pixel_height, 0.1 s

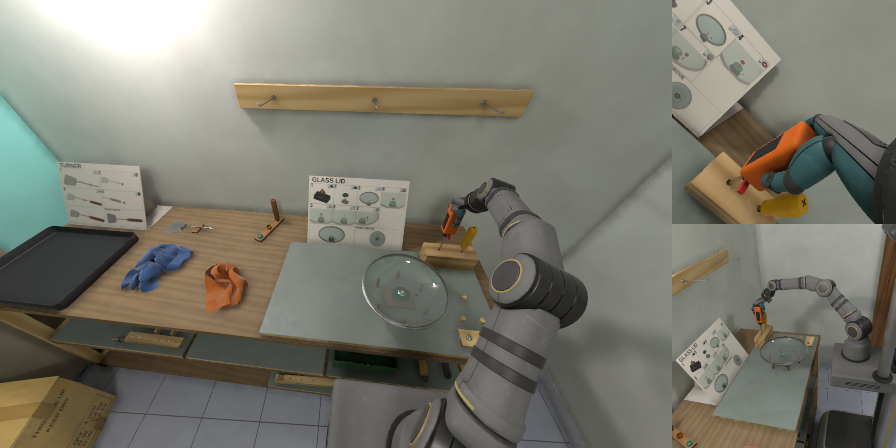R 403 503 588, 0 100 4, 11 -4 99, 36, tips 13 13 104, 17 62 105, 4 61 105. Base. Camera 747, 0 67 75, 100 0 0

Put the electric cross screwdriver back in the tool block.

R449224219500500500485t501526494i500491498m500483493
